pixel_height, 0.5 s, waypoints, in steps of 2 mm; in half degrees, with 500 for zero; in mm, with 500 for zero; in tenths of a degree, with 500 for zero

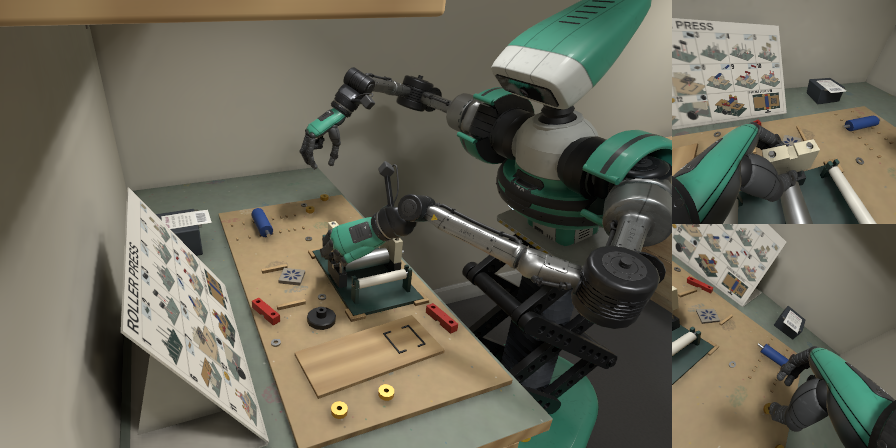R -32 431 1141, 0 100 -1, -94 0 -34, 32, tips 15 23 124, 23 70 125, 6 70 125, -10 40 66, -21 39 60. L 8 516 845, -22 78 59, 93 -1 36, 11, tips 19 -33 124, 24 -60 126, 5 -58 125, -10 -43 56, -22 -42 51. Base. Camera 1415, 0 47 88, 100 -1 0

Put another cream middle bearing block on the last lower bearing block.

R321161492500500500501t500499500i500501500r500500500l500500500 L337251445504500502490t500476491i498513495m500510494r500500500l501501500 B500500500
